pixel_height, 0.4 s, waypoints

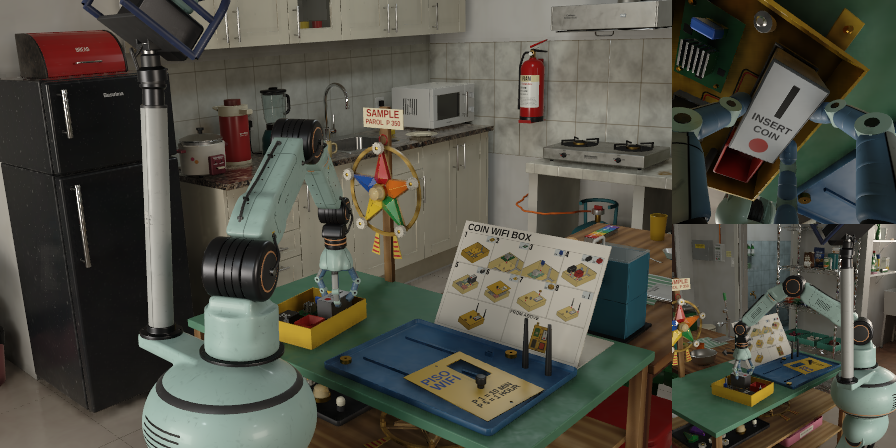R -29 725 1918, -1 100 2, 80 2 -60, 53, tips 0 -41 147, 24 19 145, -24 19 145. Base. Camera 804, -1 26 97, 100 5 0

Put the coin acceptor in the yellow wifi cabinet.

R337300070500500500485t500517496i494490497m507490497 B500500500
